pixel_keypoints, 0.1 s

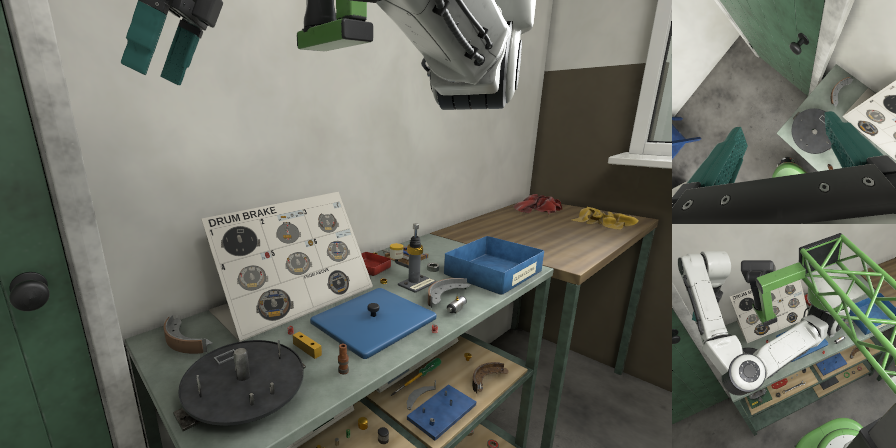R -237 -207 510, -43 88 21, 1 -23 97, 94. Base. Camera 1313, -3 -96 -29

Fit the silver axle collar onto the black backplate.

R353136500 B527494495
